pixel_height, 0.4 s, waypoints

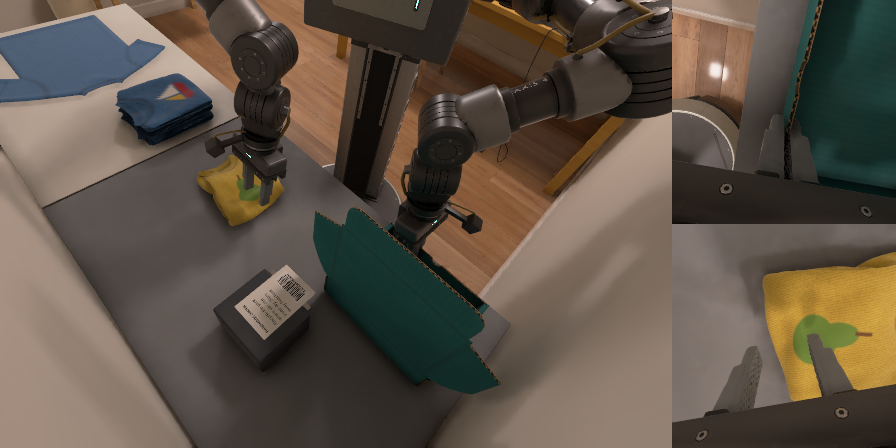R -111 562 460, -12 99 -11, -69 0 72, 45. L 221 583 346, 12 98 -13, -72 0 -69, 3. Base. Camera 625, 8 82 57, 99 -10 0

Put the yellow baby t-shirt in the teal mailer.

R256202025500500500500 L413250042500500500502 B500500500
